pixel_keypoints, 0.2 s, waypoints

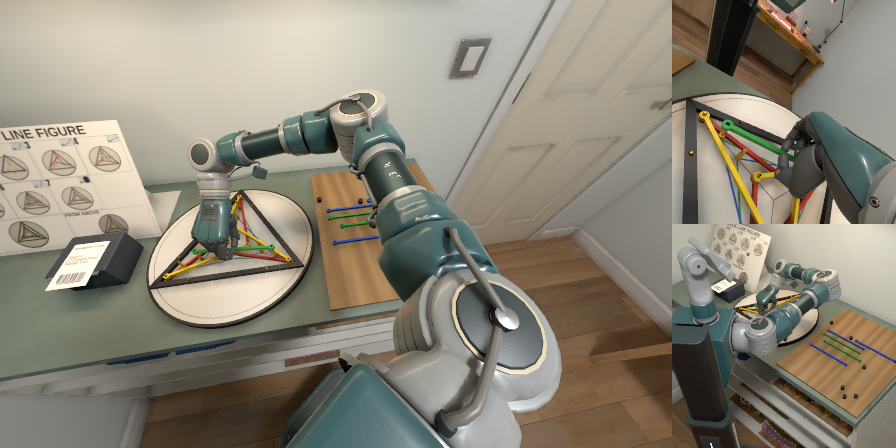R -249 68 544, 2 70 71, -4 71 -70, 0, tips 17 37 106, 19 53 108, 6 43 66, -9 40 59, -20 38 54. Base. Head -45 51. Camera 523, 0 -63 -78

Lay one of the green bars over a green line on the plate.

R378488510t503518489i504483487m500500500r500500500l501500500 B500500500 E501500
